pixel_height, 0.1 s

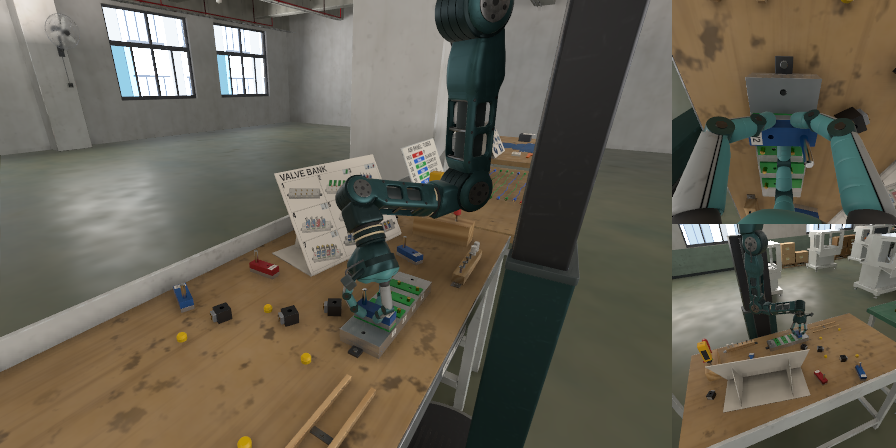R 77 433 580, 3 100 2, -44 -1 90, 30, tips 0 -20 150, 16 9 151, -28 16 152. Base. Camera 493, 0 38 93, 100 -1 0

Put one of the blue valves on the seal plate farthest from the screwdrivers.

R371310060500500500499t500494501i505503500m505497499 B500500500
